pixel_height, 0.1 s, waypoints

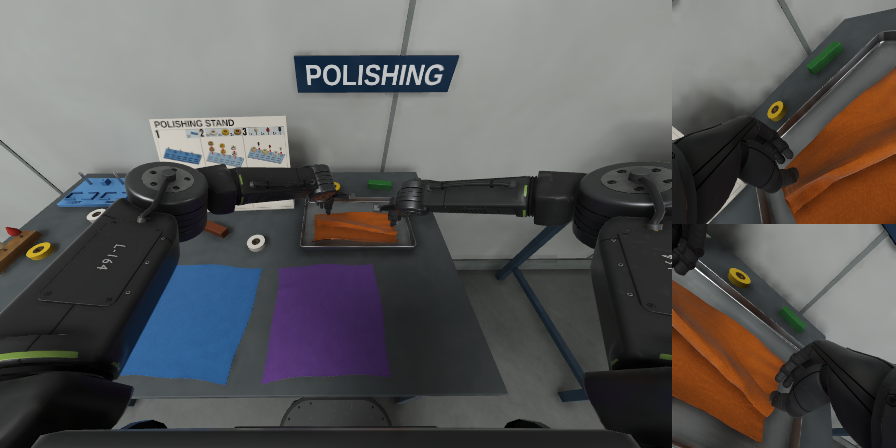R 173 510 469, 0 100 -2, 11 2 99, 13, tips 13 28 104, 18 52 105, 3 54 105, -11 53 102, -23 54 91. L -24 509 519, 0 100 -2, -3 -2 -100, 13, tips 13 -27 104, 18 -51 105, 3 -53 105, -11 -53 102, -24 -55 92. Base. Head 0 48. Camera 565, 0 75 67, 100 0 0

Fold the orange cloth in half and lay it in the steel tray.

R389222036501498500496t500504499i500498500m500499499r500500500l500500500 L329210036501500499501t499500500i500498500m500500500r500501500l500500500 B500499500 E498500
